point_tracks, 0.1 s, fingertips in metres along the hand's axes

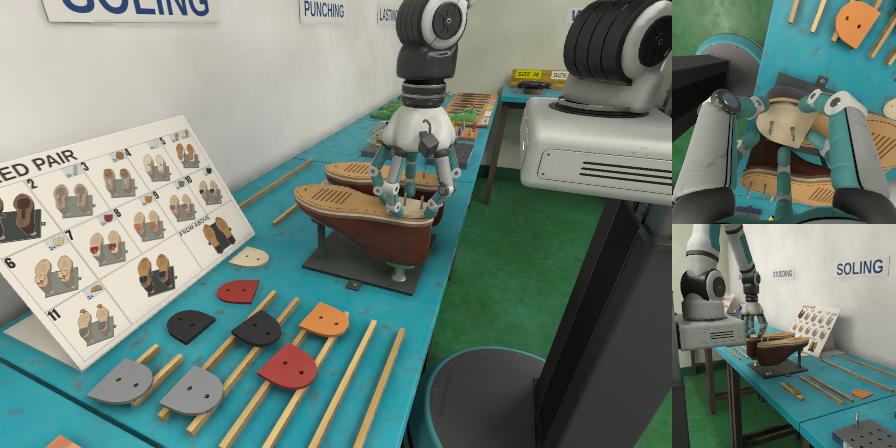R 123 -38 585, 1 88 48, -51 -41 76, 65, tips 0 -40 147, 38 -12 147, 24 33 147, -24 33 146, -39 -13 146. Base. Camera 1209, -1 -88 -48
0: (418.8, 123.9, 0.527)
1: (429.9, 209.2, 0.552)
2: (394.4, 190.3, 0.617)
3 thumb: (0.000, -0.040, 0.147)
4 index: (0.038, -0.012, 0.147)
5 middle: (0.024, 0.033, 0.147)
6 ring: (-0.024, 0.033, 0.146)
7 little: (-0.039, -0.013, 0.146)
base: (0.000, 0.000, 0.000)

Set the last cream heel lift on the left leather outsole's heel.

0: (419.2, 119.2, 0.524)
1: (430.5, 205.3, 0.549)
2: (394.4, 186.5, 0.614)
3 thumb: (0.000, -0.040, 0.146)
4 index: (0.039, -0.012, 0.146)
6 ring: (-0.024, 0.033, 0.147)
7 little: (-0.040, -0.013, 0.147)
